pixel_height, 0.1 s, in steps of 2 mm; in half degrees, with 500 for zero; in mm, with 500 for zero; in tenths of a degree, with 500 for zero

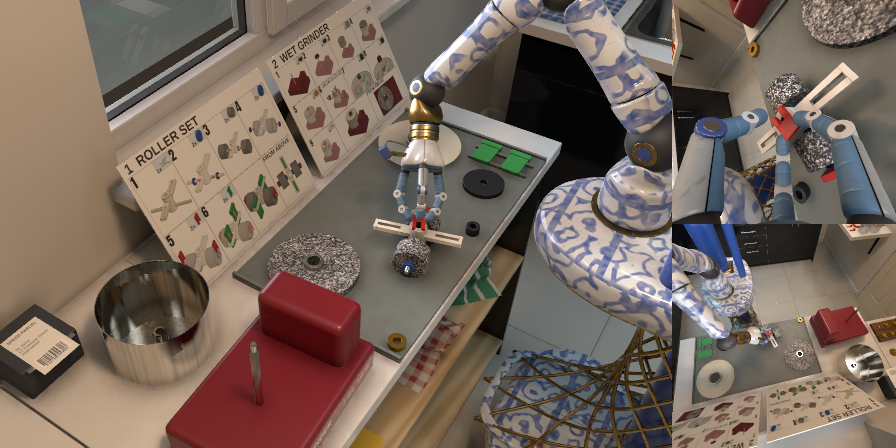R 176 994 1117, -6 70 -71, 6 71 70, 32, tips 0 -30 146, 19 10 148, -19 9 148. Base. Camera 1961, 1 67 74, 100 -1 0

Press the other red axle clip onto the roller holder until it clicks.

R419213484500500500485t500499500i492499497m509499497 B500500500
